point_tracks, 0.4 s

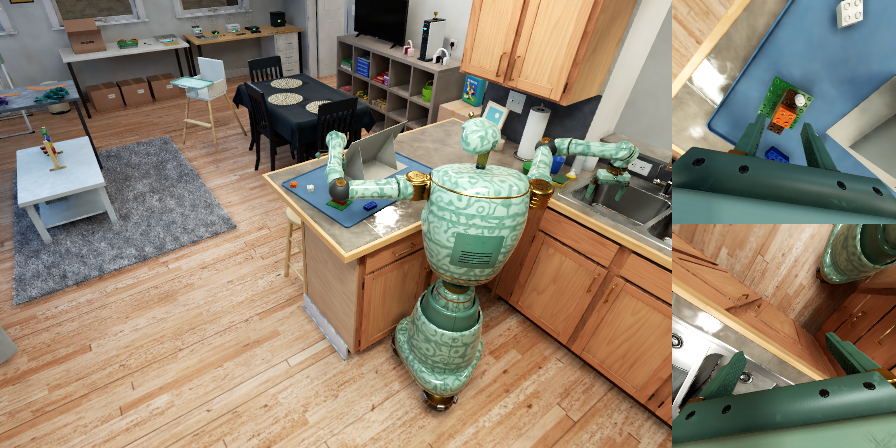R 1145 -117 1686, 0 80 60, -99 -8 9, 110. L 5 -204 1878, 1 81 59, 34 -56 76, 50. Base. Camera 1098, 0 -80 -60
0: (613.9, 171.3, 1.614)
1: (617.9, 196.9, 1.680)
2: (585.8, 194.7, 1.693)
10: (335.7, 157.6, 1.807)
11: (338.4, 176.9, 1.904)
12: (333.5, 183.8, 1.851)
base: (0.000, 0.000, 0.000)

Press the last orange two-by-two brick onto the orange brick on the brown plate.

0: (613.9, 171.3, 1.615)
1: (617.8, 196.9, 1.681)
2: (585.8, 194.7, 1.693)
10: (335.7, 157.6, 1.807)
11: (338.5, 176.9, 1.904)
12: (333.5, 183.8, 1.852)
base: (-0.023, 0.019, -0.007)
